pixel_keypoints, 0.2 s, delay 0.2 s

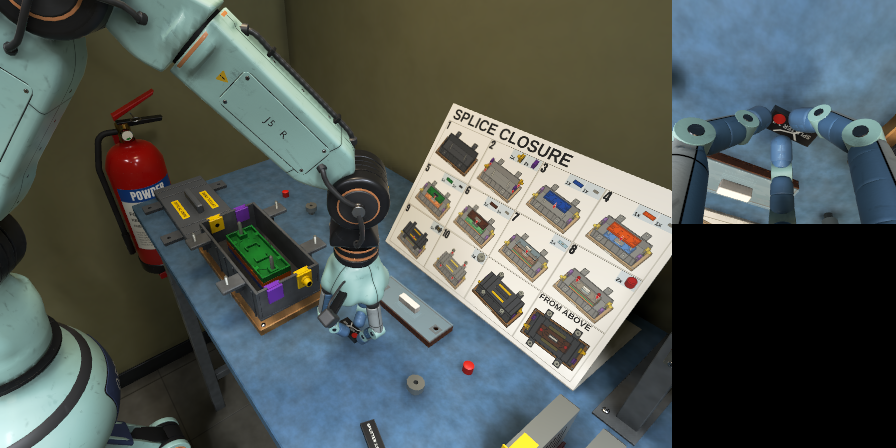R 28 158 674, 1 80 61, -59 -49 65, 17, tips 0 -20 147, 13 5 146, -14 6 146. Base. Camera 581, -2 -80 -60

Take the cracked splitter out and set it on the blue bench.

R519590526523678530515663516t500500500i492499497m508498497 B500500500
